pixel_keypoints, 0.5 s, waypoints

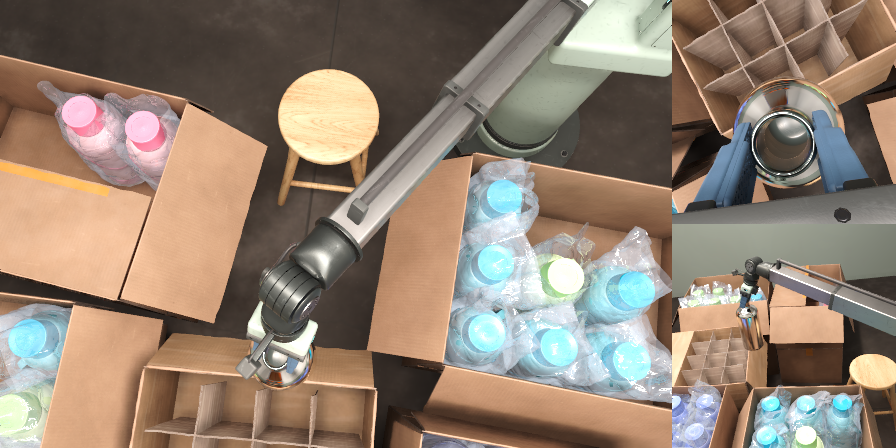R -97 217 933, -16 58 80, -92 -38 9, 46. Camera 1955, 1 -24 -97

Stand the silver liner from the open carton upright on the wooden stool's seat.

R467455555468529550441503551
